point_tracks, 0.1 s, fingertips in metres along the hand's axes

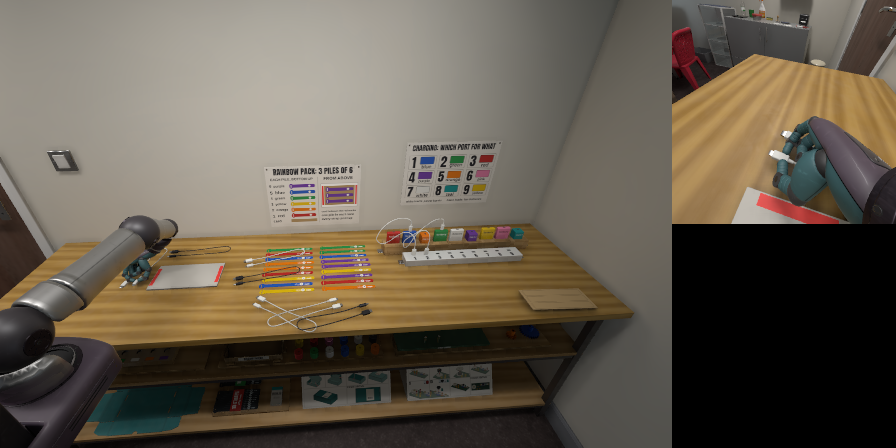R -765 227 1195, 2 100 3, -100 2 -3, 1, tips 18 35 106, 18 58 108, 6 44 63, -10 41 57, -21 41 51. Base. Camera 823, 0 -85 -52
0: (135.0, 251.0, 1.192)
1: (139.0, 282.0, 1.195)
2: (133.4, 282.2, 1.195)
3 thumb: (0.018, 0.035, 0.106)
4 index: (0.018, 0.058, 0.108)
5 middle: (0.006, 0.044, 0.063)
6 ring: (-0.010, 0.041, 0.057)
7 little: (-0.021, 0.041, 0.051)
base: (0.000, 0.000, 0.000)

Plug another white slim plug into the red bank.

0: (134.3, 249.6, 1.189)
1: (138.2, 280.7, 1.192)
2: (132.9, 280.9, 1.192)
3 thumb: (0.020, 0.053, 0.095)
4 index: (0.022, 0.041, 0.096)
5 middle: (0.006, 0.045, 0.063)
6 ring: (-0.010, 0.042, 0.057)
